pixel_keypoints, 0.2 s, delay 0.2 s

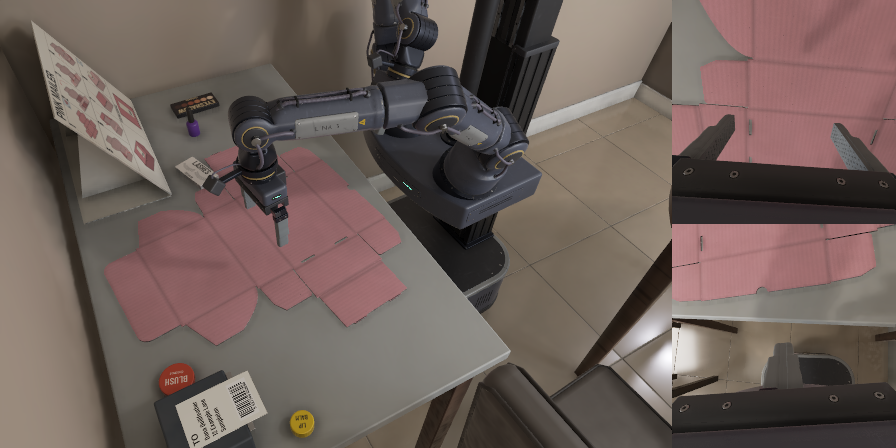R 101 -222 1163, -33 85 41, -59 -53 62, 0. L -134 -7 950, -1 67 74, -59 -60 54, 110. Base. Camera 800, 1 -67 -74

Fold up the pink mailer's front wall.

R562302524 L423446529 B500500500
